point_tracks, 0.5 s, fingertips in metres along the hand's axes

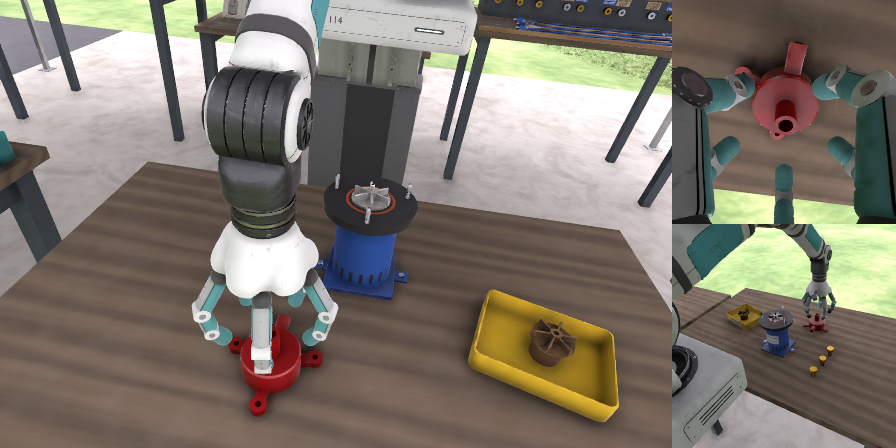R -78 114 483, -7 79 61, 63 51 -59, 84, tips 0 -50 147, 47 -15 147, 29 40 147, -29 41 147, -47 -16 147. Base. Camera 475, 7 -79 -60
0: (264.1, 242.7, 0.411)
1: (245.2, 294.3, 0.514)
2: (293.0, 352.8, 0.453)
3 thumb: (0.000, -0.050, 0.147)
4 index: (0.047, -0.015, 0.147)
5 middle: (0.029, 0.040, 0.147)
6 ring: (-0.029, 0.041, 0.147)
7 little: (-0.047, -0.016, 0.147)
base: (0.000, 0.000, 0.000)

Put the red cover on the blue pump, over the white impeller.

0: (267.9, 277.5, 0.437)
1: (249.1, 319.9, 0.540)
2: (294.9, 378.7, 0.479)
6 ring: (-0.030, 0.041, 0.147)
